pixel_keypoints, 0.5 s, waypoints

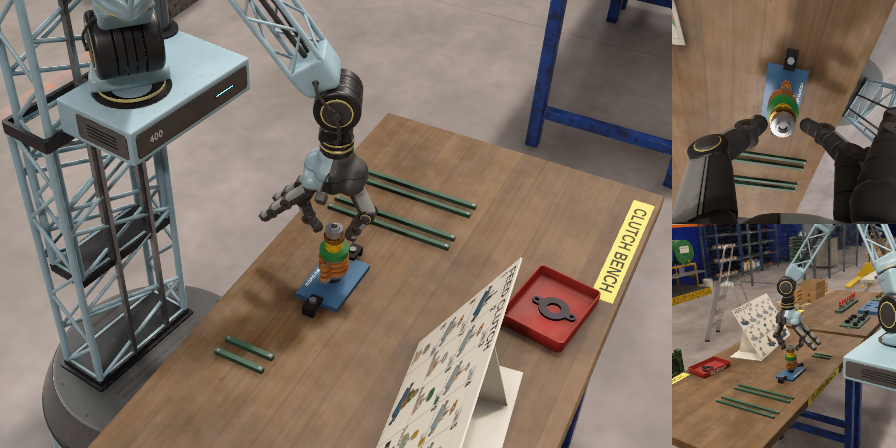R -4 4 1712, -3 76 65, -94 -24 23, 44, tips 0 -35 176, 30 125 157, 0 32 178, -30 122 159. Base. Camera 1256, 1 -76 -65

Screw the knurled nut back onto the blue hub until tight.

R499425500510506501485497499t500508500i500500500m500493500r500503498 B501500500
